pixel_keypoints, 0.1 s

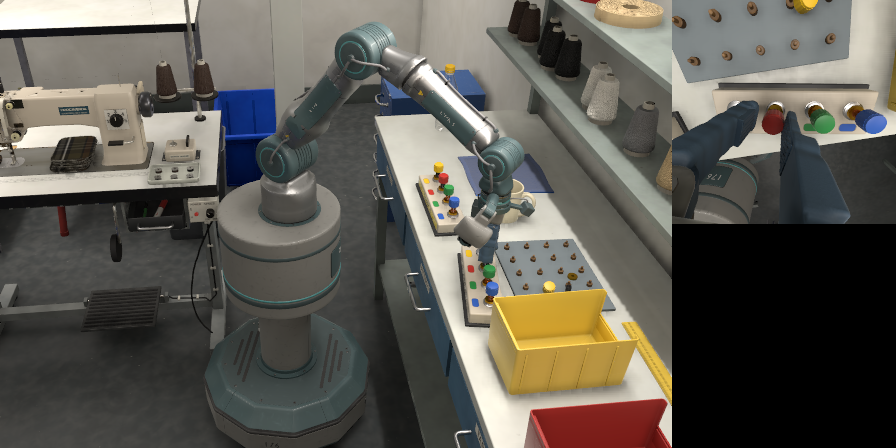R 340 72 1570, 0 83 56, -35 52 -78, 33. Camera 1025, 0 -83 -56

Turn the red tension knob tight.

R655480499649537500647556499
